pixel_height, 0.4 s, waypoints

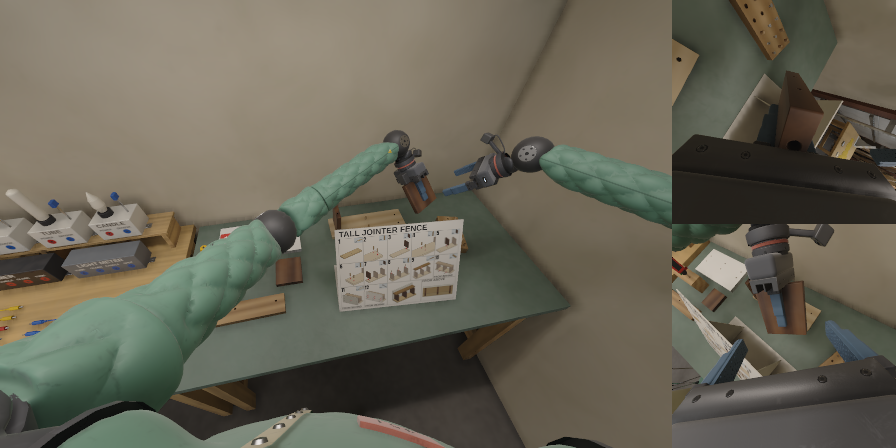R 369 501 636, -59 71 39, 55 0 83, 110. L 301 600 677, 50 77 -40, 42 -62 -66, 18. Base. Camera 860, 0 74 67, 100 1 0

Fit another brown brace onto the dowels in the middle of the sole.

R453180361 L405199225537549496482 B500500500
